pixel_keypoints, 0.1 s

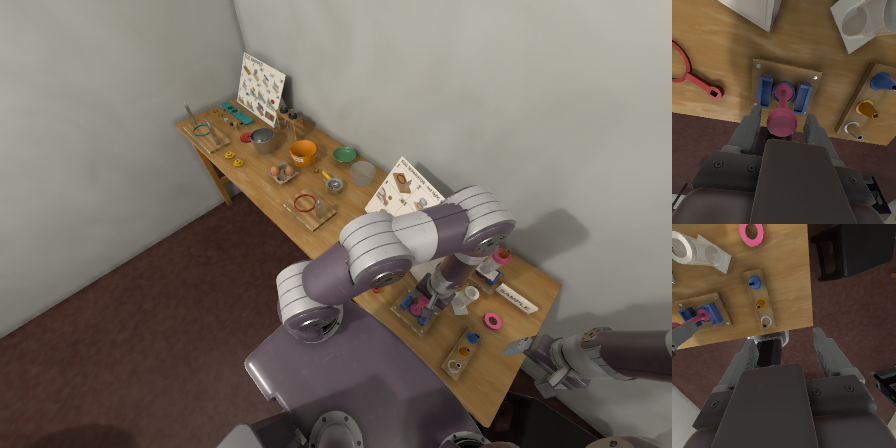R 462 340 594, 0 57 82, 70 59 -40, 80. L 289 250 800, 0 56 83, 70 59 -40, 62. Base. Camera 1734, 0 -56 -83

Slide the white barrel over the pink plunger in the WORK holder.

R719682537666671529702717533 L602590480 B500500500
